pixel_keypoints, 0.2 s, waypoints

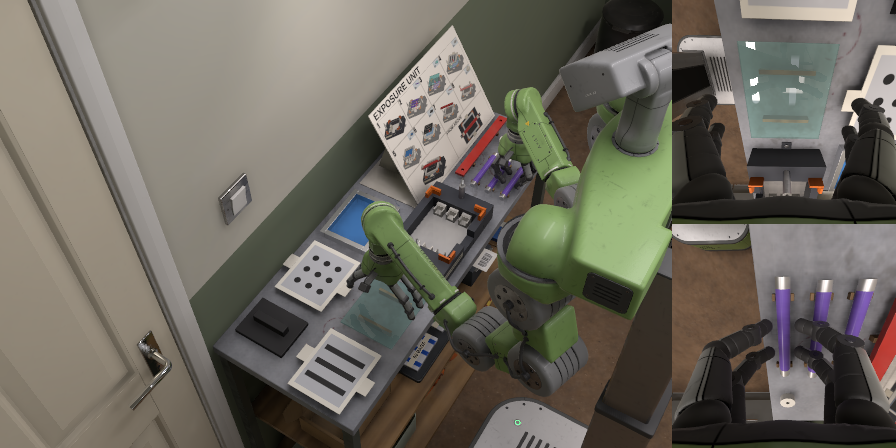R 469 -122 2075, 8 65 76, -83 -38 41, 24, tips 18 -20 146, 18 20 146, -18 20 147, -18 -19 147. L 111 161 1787, 7 65 76, -82 -39 41, 126, tips 18 82 142, 18 -81 143, -18 -81 143, -18 81 143. Base. Camera 1562, -7 -64 -76

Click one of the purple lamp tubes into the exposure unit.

R679385504684438503665428505i500500500m500500500r500500500 L546556500521583500575625500t500499501i500500500m500500500r500499500 B501500500
